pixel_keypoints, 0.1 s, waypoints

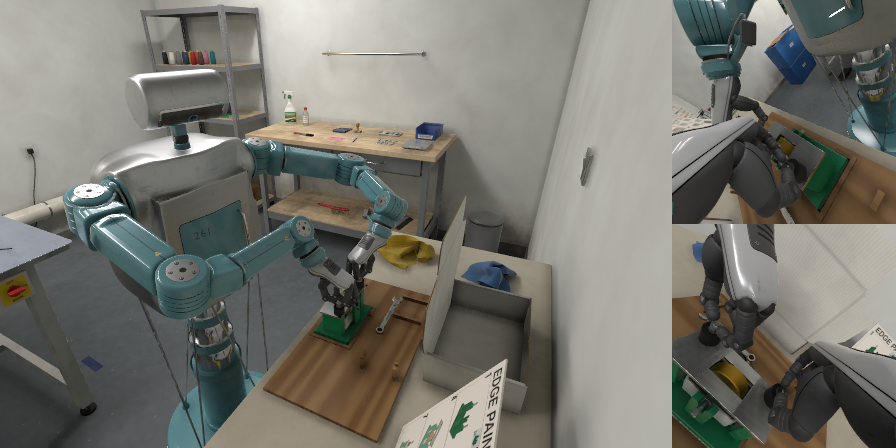R 9 207 936, 2 89 45, 91 17 -38, 5, tips 17 32 106, 18 60 109, 7 45 63. L 66 156 1031, 1 89 45, 70 -33 63, 4, tips 18 -32 106, 19 -59 107, 7 -45 63. Base. Camera 721, -2 -89 -45

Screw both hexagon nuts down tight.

R503561500497621495509621505t500499501i500502499m500500500 L523525502524577508521586496t500501501i500499500m500500501 B501500500
